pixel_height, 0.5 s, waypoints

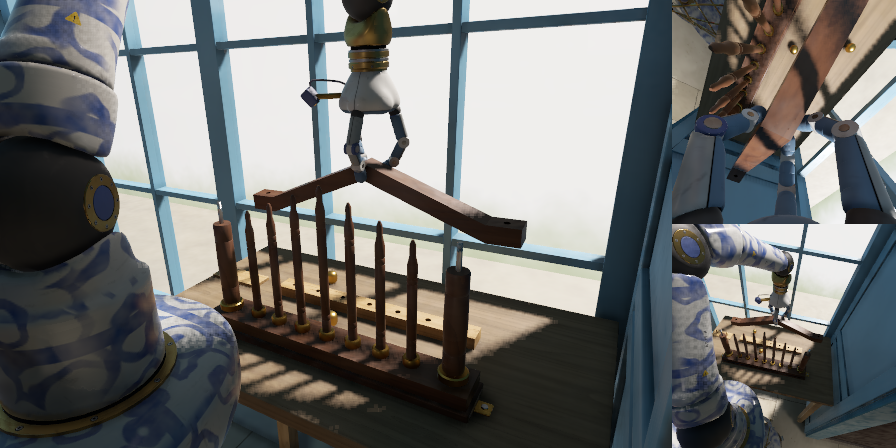R 48 167 713, 0 100 1, 52 -1 85, 31, tips 0 -31 147, 14 14 143, -14 14 143. Base. Camera 473, -1 34 94, 100 4 0

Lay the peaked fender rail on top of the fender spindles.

R320150348499500500485t500517494i495490496m505491497
